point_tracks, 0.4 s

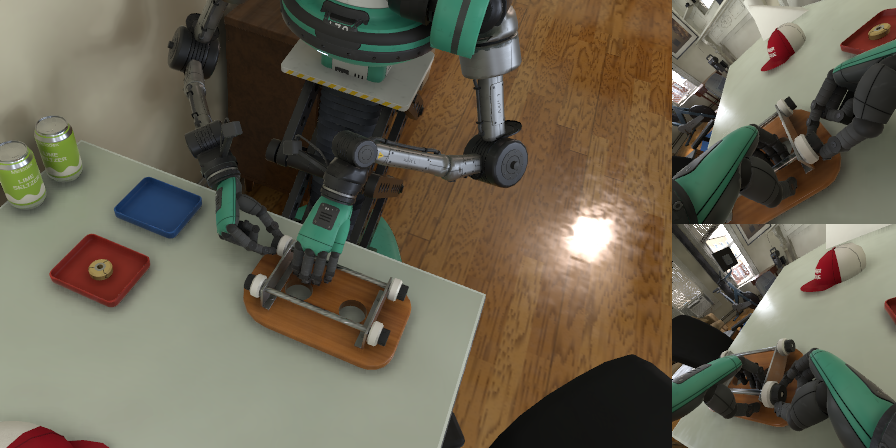R -108 32 1032, 80 56 21, -40 76 -52, 8, tips 10 30 124, 16 62 124, 7 45 62, -10 43 56, -22 42 51. L -48 72 1034, -12 68 73, 38 -64 66, 23, tips 15 -28 124, 22 -66 125, 4 -66 125, -12 -66 122, -28 -68 109. Camera 837, 10 -68 -73
0: (215.1, 202.2, 1.007)
1: (276.6, 235.0, 1.040)
2: (269.3, 247.7, 1.025)
3: (0.010, 0.030, 0.124)
4: (0.016, 0.062, 0.124)
5: (0.007, 0.045, 0.062)
6: (-0.010, 0.043, 0.056)
7: (-0.022, 0.042, 0.051)
10: (314.4, 217.3, 0.947)
11: (312.7, 255.9, 1.049)
12: (302.6, 272.7, 1.020)
13: (0.015, -0.028, 0.124)
14: (0.022, -0.066, 0.125)
15: (0.004, -0.066, 0.125)
16: (-0.012, -0.066, 0.122)
17: (-0.028, -0.068, 0.109)

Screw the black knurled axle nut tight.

0: (212.0, 205.6, 1.002)
1: (274.6, 236.7, 1.035)
2: (269.6, 246.3, 1.026)
3: (0.024, 0.073, 0.101)
4: (0.023, 0.026, 0.105)
5: (0.006, 0.045, 0.062)
10: (314.2, 223.5, 0.960)
11: (314.5, 258.8, 1.065)
12: (302.3, 279.5, 1.031)
13: (0.015, -0.020, 0.126)
14: (0.021, -0.066, 0.126)
15: (0.004, -0.068, 0.127)
